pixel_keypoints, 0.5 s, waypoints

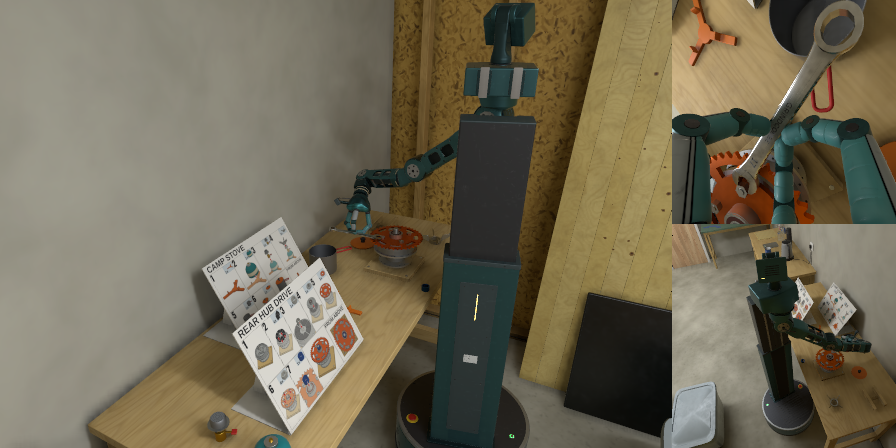R 77 42 1941, -12 99 -2, 24 5 97, 9, tips 0 -23 138, 6 3 135, -7 4 135. Base. Camera 996, -2 -91 -42

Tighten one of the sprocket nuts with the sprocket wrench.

R524468503520513507520513501t500506496i495497497m505497497 B500500500
